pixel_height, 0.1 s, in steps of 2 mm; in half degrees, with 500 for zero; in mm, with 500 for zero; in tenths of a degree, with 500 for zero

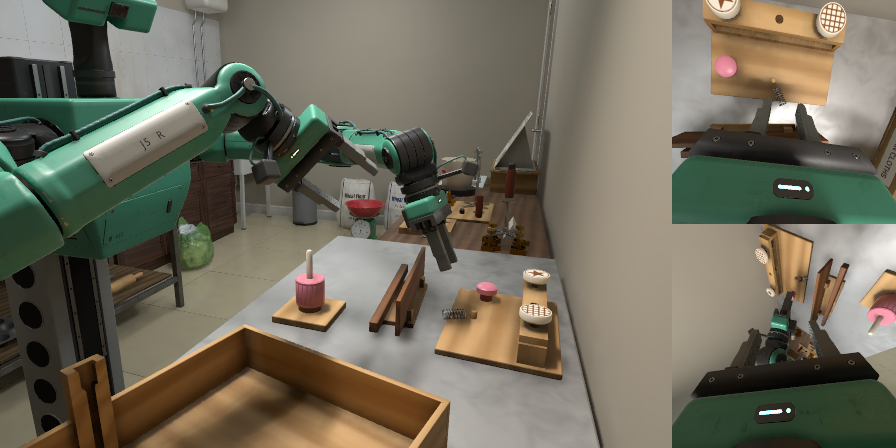R 21 124 667, 73 59 34, -67 71 20, 70. L 200 282 780, 35 91 -21, -45 -3 -89, 36. Base. Camera 1206, 0 26 96, 100 0 0

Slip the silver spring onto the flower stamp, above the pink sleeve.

R349184541 L448266456503486511500 B500500500
